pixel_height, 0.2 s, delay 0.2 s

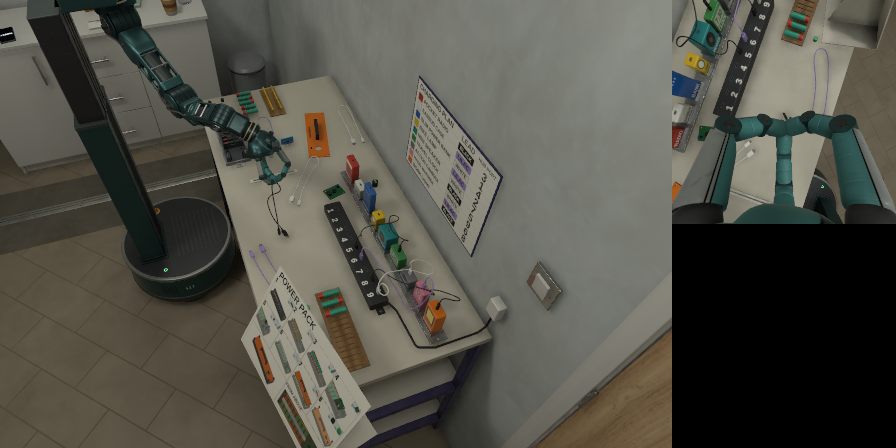R -165 1045 1032, 34 85 -41, -94 27 -21, 0, tips 0 -4 137, 7 4 137, -7 4 137. Base. Camera 1298, 1 77 64, 100 -1 0

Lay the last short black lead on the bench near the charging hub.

R272180220513495507516t500518484i477487477m523487477
